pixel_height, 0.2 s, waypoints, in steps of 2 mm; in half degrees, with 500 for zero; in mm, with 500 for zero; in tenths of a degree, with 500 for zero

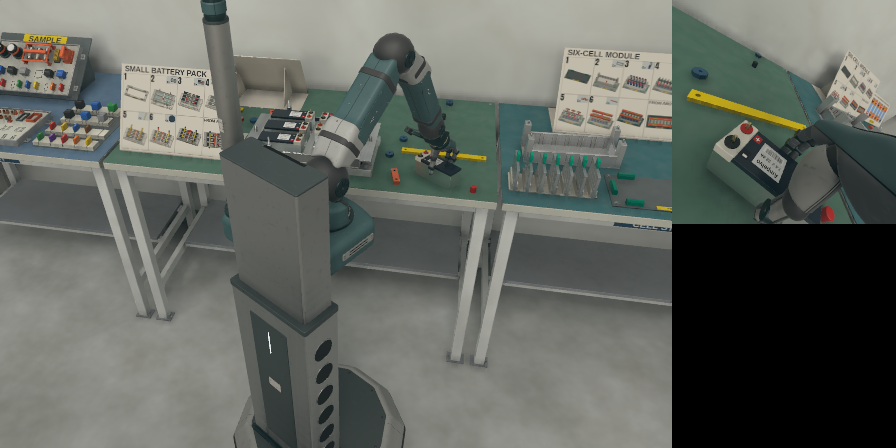R 325 1053 1607, -6 100 7, 73 0 68, 70, tips 15 4 125, 21 89 125, 4 90 126. Base. Camera 1947, -1 63 78, 100 1 0

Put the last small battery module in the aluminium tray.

R437162450501500502500t500500500i500500500m500501500 B500500500
